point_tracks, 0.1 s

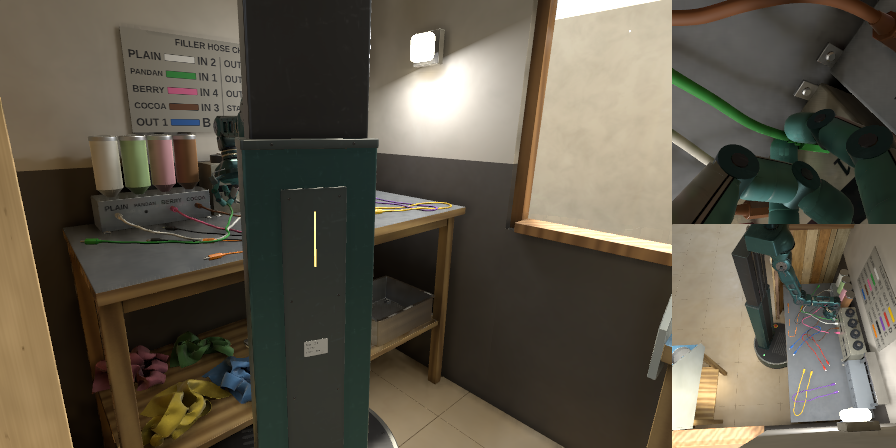R -354 -69 1240, -27 80 54, -58 -58 57, 17, tips 0 29 106, 8 5 152, -10 6 153. Base. Camera 298, 1 -97 -25
0: (230.9, 169.6, 1.175)
1: (228.6, 205.0, 1.230)
2: (223.9, 198.7, 1.251)
3: (0.000, 0.029, 0.106)
4: (0.008, 0.005, 0.152)
5: (-0.010, 0.006, 0.153)
base: (0.000, 0.000, 0.000)

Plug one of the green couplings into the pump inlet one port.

0: (230.7, 170.2, 1.176)
1: (228.3, 205.1, 1.232)
2: (223.8, 199.0, 1.251)
4: (-0.008, -0.005, 0.142)
5: (0.008, -0.005, 0.142)
